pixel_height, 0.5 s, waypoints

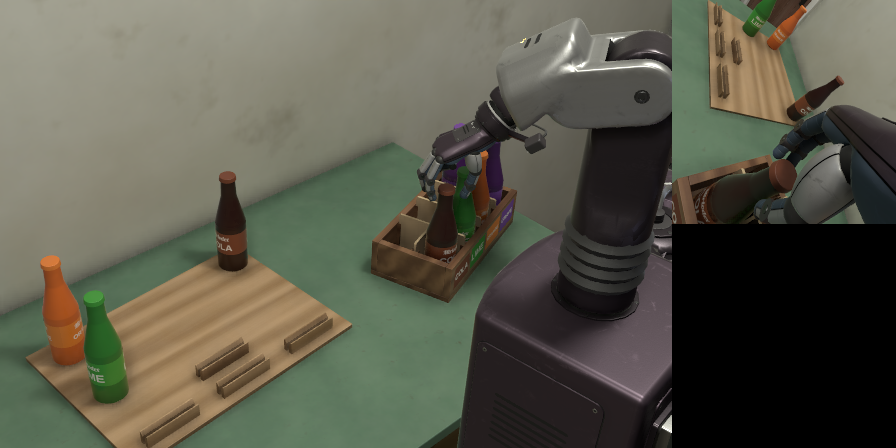R 180 740 1136, -8 100 4, -99 -7 -10, 36, tips 12 15 105, 20 64 106, 5 63 105, -8 34 50, -18 34 45. Base. Camera 915, 1 58 82, 100 -1 0

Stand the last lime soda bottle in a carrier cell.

R448184186500500500499t501500500i500500500m501500500r500500504l500499504 B500500500
